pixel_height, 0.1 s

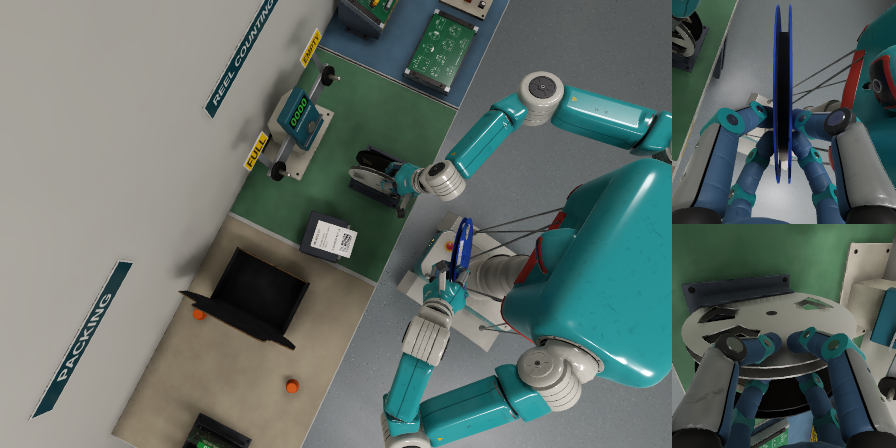R 144 1116 280, -46 86 21, -25 -36 90, 14, tips 0 -12 123, 13 0 123, 0 15 123, -15 0 123. L 253 928 34, 44 68 59, 57 -72 40, 13, tips 0 12 122, 14 0 122, 0 -14 122, -13 0 122. Base. Camera 1279, 0 99 15, 100 0 0

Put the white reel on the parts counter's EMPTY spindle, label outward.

R389179172500500500486t500518489i478500486m500476485r524500485 L453271352500500500487t500478485i469500477m500531477r530500477 B500500500
